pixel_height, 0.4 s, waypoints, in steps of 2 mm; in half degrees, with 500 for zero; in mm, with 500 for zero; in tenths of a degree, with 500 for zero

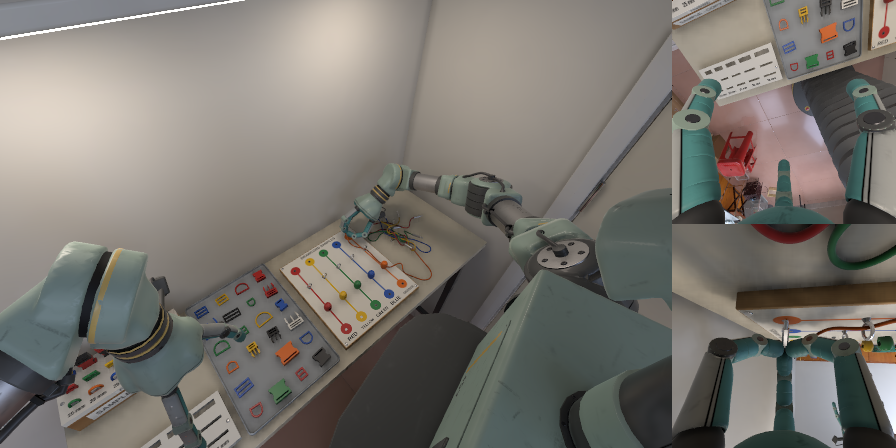R 24 733 654, -66 65 -38, 17 -36 -92, 2, tips 0 -9 133, 9 6 133, -6 4 133. L -206 467 136, 0 100 0, 62 0 78, 142, tips 0 82 147, 71 -41 147, -71 -41 147. Base. Camera 1537, 0 73 69, 100 1 0

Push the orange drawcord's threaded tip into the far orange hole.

R346230403500500500498t500503498i498498498m502499498 L192379535 B500500500
